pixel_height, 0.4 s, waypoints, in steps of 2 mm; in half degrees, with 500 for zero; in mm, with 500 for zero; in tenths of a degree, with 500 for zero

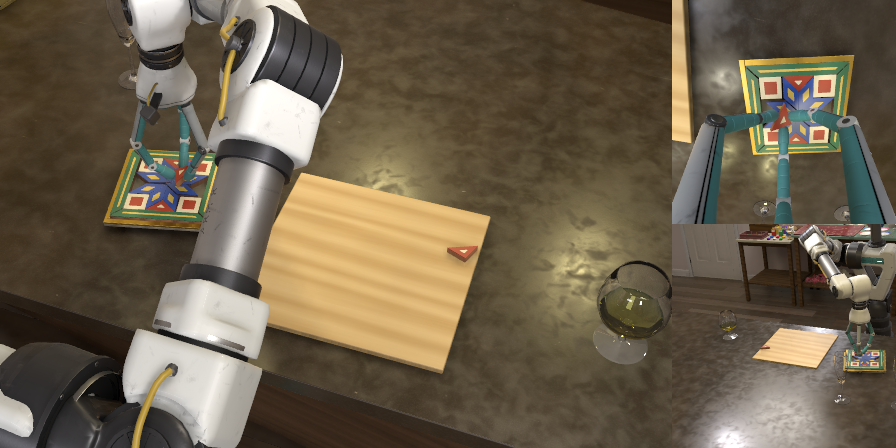R -232 944 1029, 0 100 0, -80 0 60, 16, tips 0 -15 199, 12 7 199, -13 7 200. Base. Camera 1820, 0 72 70, 100 0 0

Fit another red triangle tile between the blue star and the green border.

R178169438500462500485t500504500i498496499m504498499 B500500500
